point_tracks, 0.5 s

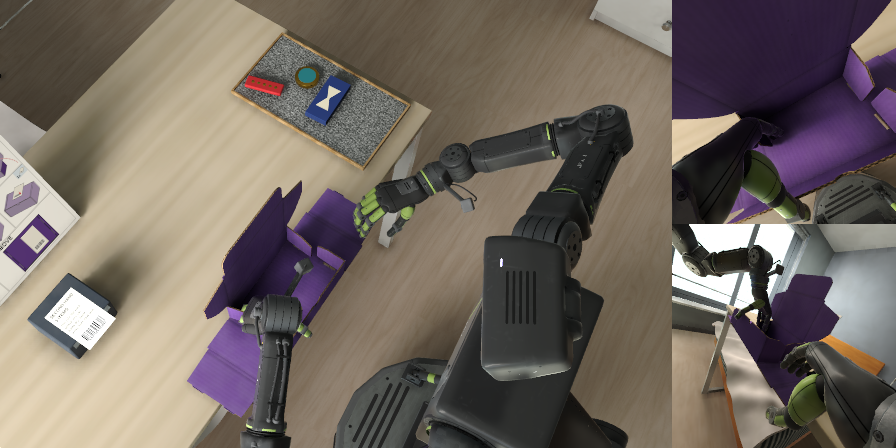R 88 15 1637, -44 70 57, -82 -5 -57, 60, tips 15 9 124, 21 84 126, 4 85 125, -12 85 122, -28 87 109. L -109 198 1546, 34 43 83, 83 29 -49, 96, tips 16 16 121, 21 -104 125, 4 -106 123, -16 -104 121, -28 -101 104. Base. Camera 2306, 4 -42 -91
0: (404.0, 189.4, 1.569)
1: (391.2, 231.0, 1.660)
2: (361.5, 229.4, 1.614)
3: (0.015, 0.009, 0.124)
4: (0.021, 0.084, 0.126)
5: (0.004, 0.085, 0.125)
6: (-0.012, 0.085, 0.122)
7: (-0.028, 0.087, 0.109)
10: (255.2, 300.7, 1.446)
11: (304.0, 331.8, 1.518)
12: (258.3, 311.7, 1.574)
13: (0.016, 0.016, 0.121)
14: (0.021, -0.104, 0.125)
15: (0.004, -0.106, 0.123)
16: (-0.016, -0.104, 0.121)
17: (-0.028, -0.101, 0.104)
base: (0.000, 0.000, 0.000)

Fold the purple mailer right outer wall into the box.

0: (433.3, 217.4, 1.634)
1: (397.1, 251.6, 1.707)
2: (381.0, 246.1, 1.638)
4: (0.021, 0.085, 0.126)
10: (256.2, 303.5, 1.458)
11: (306.7, 334.1, 1.525)
12: (262.4, 314.9, 1.586)
13: (0.015, 0.014, 0.122)
14: (0.021, -0.106, 0.124)
15: (0.004, -0.106, 0.125)
16: (-0.013, -0.101, 0.122)
